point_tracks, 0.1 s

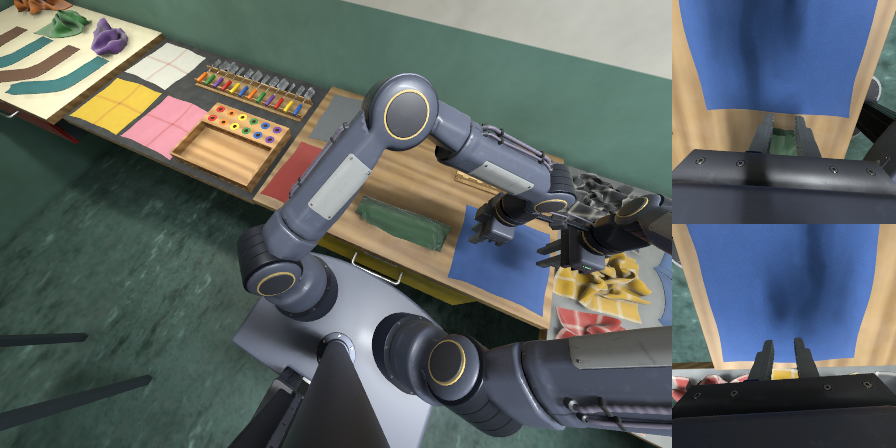R 531 85 585, -1 41 91, 38 -84 39, 26. L 374 27 612, -1 41 91, -44 82 -37, 26. Base. Head 30 66. Camera 1464, 0 -40 -91
0: (591.6, 240.4, 0.475)
1: (542.6, 264.6, 0.576)
2: (543.3, 248.6, 0.594)
10: (505.8, 213.2, 0.503)
11: (473.1, 240.6, 0.604)
12: (476.9, 226.1, 0.621)
base: (0.000, 0.000, 0.000)
head: (0.519, 1.154)

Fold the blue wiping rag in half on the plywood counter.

0: (585.3, 244.0, 0.496)
1: (538.7, 266.7, 0.597)
2: (539.8, 251.3, 0.614)
10: (510.5, 219.7, 0.522)
11: (478.5, 245.2, 0.623)
12: (481.7, 230.9, 0.640)
